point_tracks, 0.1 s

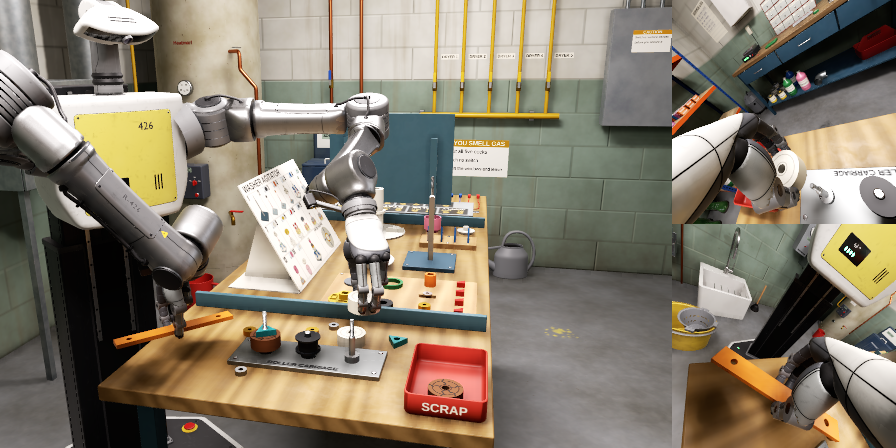R -301 192 1098, 1 96 26, -53 -22 82, 23, tips 15 31 134, 26 69 135, 7 70 135, -11 47 60. L 46 133 1048, 1 97 26, -26 -25 93, 47, tips 13 -19 134, 26 -82 135, 6 -83 135, -11 -47 60. Base. Camera 1324, -1 -96 -26
0: (168.8, 264.7, 1.067)
1: (177.6, 329.6, 1.081)
2: (170.5, 321.3, 1.116)
3: (0.015, 0.031, 0.134)
4: (0.026, 0.069, 0.135)
5: (0.007, 0.070, 0.135)
6: (-0.011, 0.047, 0.060)
10: (360.9, 232.8, 1.017)
11: (355.4, 290.7, 1.079)
12: (366.8, 304.5, 1.017)
13: (0.013, -0.019, 0.134)
14: (0.026, -0.082, 0.135)
15: (0.006, -0.083, 0.135)
16: (-0.011, -0.047, 0.060)
base: (0.000, 0.000, 0.000)

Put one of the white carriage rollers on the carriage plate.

0: (168.6, 264.5, 1.067)
1: (176.2, 327.9, 1.087)
2: (171.6, 322.5, 1.110)
3: (0.014, 0.051, 0.128)
4: (0.025, 0.059, 0.132)
5: (0.006, 0.060, 0.131)
6: (-0.011, 0.046, 0.061)
10: (359.5, 233.1, 1.018)
11: (355.3, 292.3, 1.074)
12: (364.1, 303.1, 1.026)
13: (0.013, -0.040, 0.129)
14: (0.024, -0.073, 0.134)
15: (0.007, -0.072, 0.132)
